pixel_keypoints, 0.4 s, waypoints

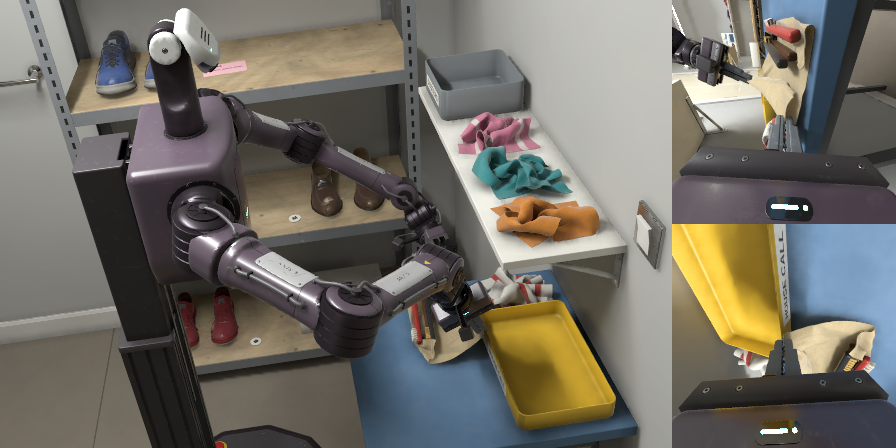R 295 211 1627, 46 50 74, -85 48 21, 2. L 276 127 1848, 30 70 -65, 15 64 76, 2. Base. Camera 1207, -9 -82 -57

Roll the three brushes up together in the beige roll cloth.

R620614500644648501638653500 L596525500617583499616577502 B500500500
